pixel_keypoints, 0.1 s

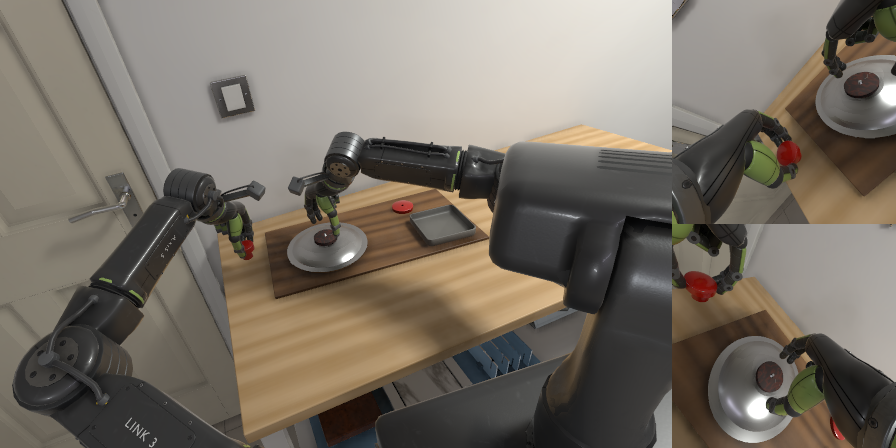R -24 -1 828, 15 81 57, -57 -39 72, 64, tips 15 7 124, 24 86 126, 6 86 126, -10 40 66, -21 39 60. L -201 46 786, 14 82 55, 4 55 -83, 32, tips 15 -22 124, 24 -69 126, 6 -69 125, -10 -42 56, -22 -41 51. Base. Camera 531, -14 -83 -55

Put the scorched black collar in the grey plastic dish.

R478429503499510498478487505t500501501i500500500m500500500r500500500l500500500 L388460498404539506408524491t501482496i499509498m500508498r500500501l501501501
